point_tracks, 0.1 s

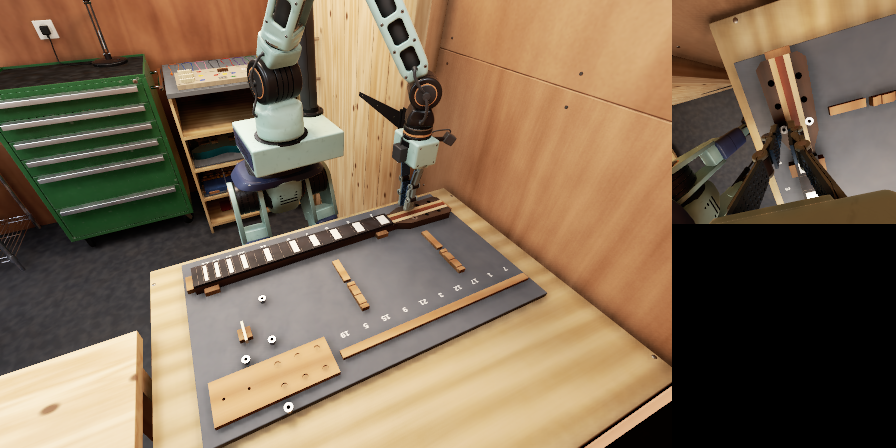R 184 -60 860, 1 77 64, 41 58 -71, 13. Base. Camera 561, -1 -77 -64
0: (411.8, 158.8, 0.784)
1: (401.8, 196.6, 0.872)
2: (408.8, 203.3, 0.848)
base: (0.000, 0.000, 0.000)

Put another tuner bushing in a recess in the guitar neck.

0: (411.5, 160.3, 0.786)
1: (402.9, 199.1, 0.870)
2: (407.2, 203.2, 0.855)
